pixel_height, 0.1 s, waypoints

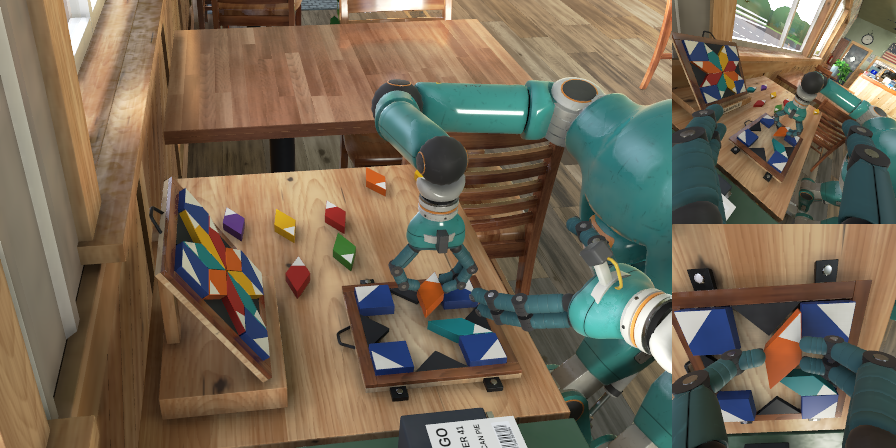R 160 755 965, 0 100 -1, 99 0 13, 33, tips 0 -27 130, 12 23 131, -12 23 131. L 226 503 687, -49 21 84, 77 -35 54, 126, tips 0 75 145, 12 -74 147, -12 -74 147. Base. Camera 801, 0 55 84, 100 -1 0

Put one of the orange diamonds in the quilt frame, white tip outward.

R429290041500499501485t500505498i500495498m500495498 L532264298 B500500500
